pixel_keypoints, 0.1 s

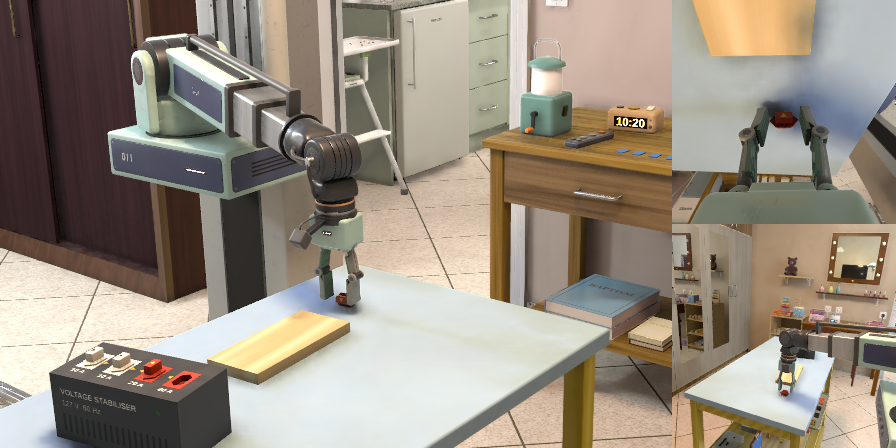R 6 111 1829, 5 95 32, -82 -14 56, 40. Base. Camera 686, -4 -95 -30

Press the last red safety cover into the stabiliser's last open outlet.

R489495486516595496486586496 B500500500
